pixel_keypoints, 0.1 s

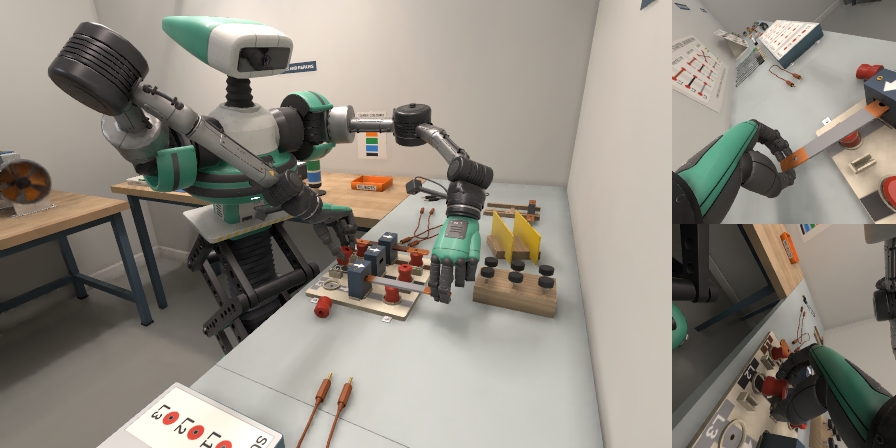R 20 62 821, 46 86 19, 43 -41 81, 23, tips 15 27 124, 24 65 125, 6 65 125, -10 43 56, -22 41 51. L 198 123 653, 7 93 35, 48 -34 81, 16, tips 15 -32 124, 23 -62 125, 6 -62 125, -10 -42 56, -22 -41 51. Base. Camera 1216, -6 -93 -36

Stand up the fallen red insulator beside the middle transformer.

R475479499507542508508534496t502516496i499492498m500493498r500500500l501499501 L609508500608595491605603509t501491498i500504498m500505498r500500501l500500500 B500500500
